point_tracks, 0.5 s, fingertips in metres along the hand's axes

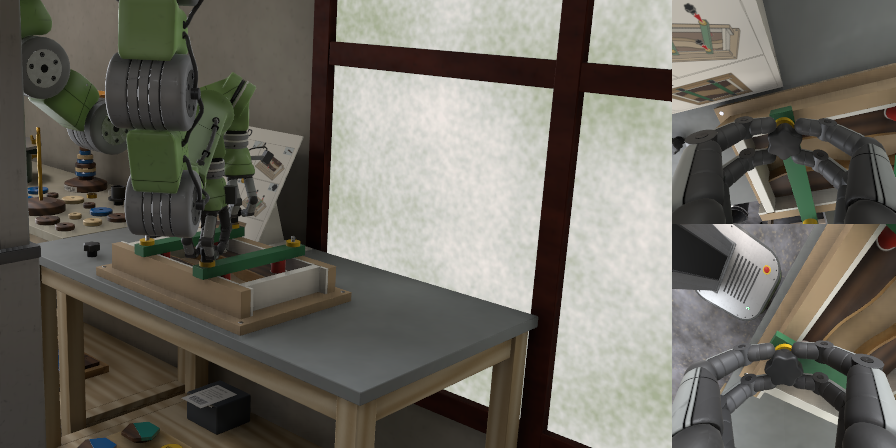R -229 61 1580, -3 97 24, 17 -23 96, 15, tips 18 -16 128, 18 15 129, -18 15 129, -18 -15 129. L -215 -14 1849, -4 97 24, 53 23 -82, 17, tips 19 17 129, 18 -16 130, -18 -16 130, -18 16 130. Base. Camera 1333, 4 -97 -24
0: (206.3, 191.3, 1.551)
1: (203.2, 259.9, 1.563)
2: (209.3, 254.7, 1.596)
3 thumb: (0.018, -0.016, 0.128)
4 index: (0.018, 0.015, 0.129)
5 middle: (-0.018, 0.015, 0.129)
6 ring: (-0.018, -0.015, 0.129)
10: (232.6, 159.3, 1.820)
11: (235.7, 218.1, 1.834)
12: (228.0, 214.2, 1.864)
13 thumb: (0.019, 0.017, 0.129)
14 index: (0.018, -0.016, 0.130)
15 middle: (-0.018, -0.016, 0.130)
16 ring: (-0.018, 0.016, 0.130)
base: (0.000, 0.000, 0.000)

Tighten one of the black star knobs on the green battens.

0: (206.4, 190.8, 1.552)
1: (203.5, 258.2, 1.571)
2: (209.0, 255.5, 1.589)
3 thumb: (0.018, -0.009, 0.125)
4 index: (0.018, 0.005, 0.123)
5 middle: (-0.018, 0.006, 0.125)
6 ring: (-0.018, -0.006, 0.124)
10: (232.6, 159.7, 1.820)
11: (241.9, 218.2, 1.838)
12: (221.9, 214.7, 1.861)
13 thumb: (0.019, 0.023, 0.131)
14 index: (0.018, -0.024, 0.131)
15 middle: (-0.018, -0.022, 0.130)
16 ring: (-0.018, 0.023, 0.131)
